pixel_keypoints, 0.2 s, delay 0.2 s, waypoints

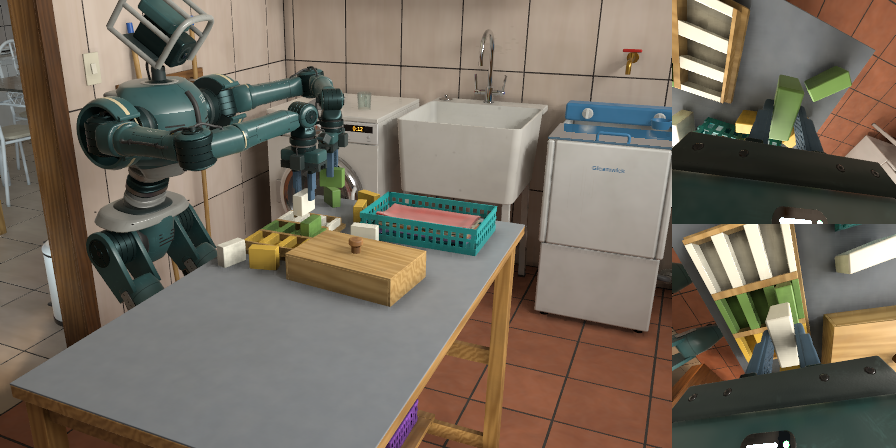R -81 -76 1788, 1 94 35, 90 14 -42, 27. L -11 -153 2013, 1 94 34, 29 -33 90, 27. Base. Camera 693, -1 -94 -35

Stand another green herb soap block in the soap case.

R474387513471452509478454516 L496357506498416500495418512 B500500500
